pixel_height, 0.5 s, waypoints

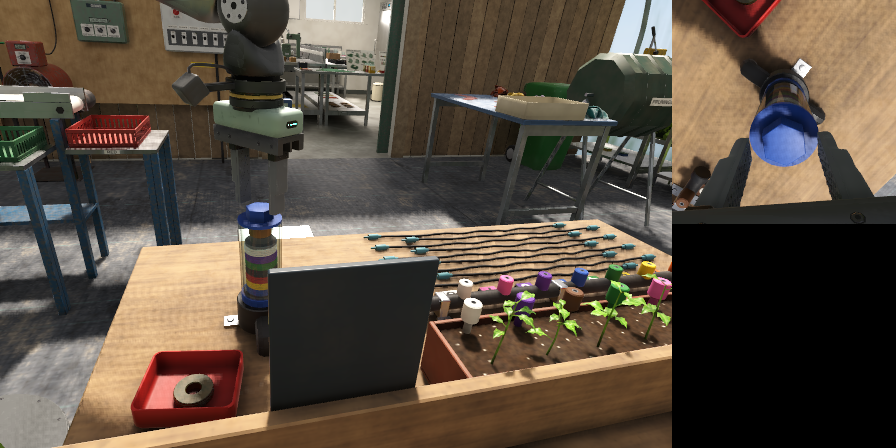R -91 196 489, 0 100 0, -82 0 58, 52. Camera 397, 2 42 91, 100 -6 0

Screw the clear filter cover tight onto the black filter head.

R203149262500500500528
